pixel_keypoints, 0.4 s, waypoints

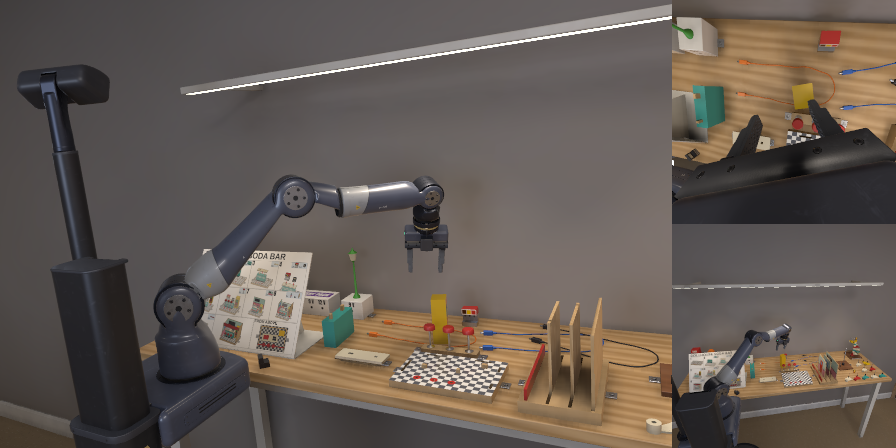R 242 117 1464, 6 88 47, 99 0 -12, 68. Base. Camera 618, -10 -98 -18

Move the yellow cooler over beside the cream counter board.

R596529500582587502615585496 B500499499
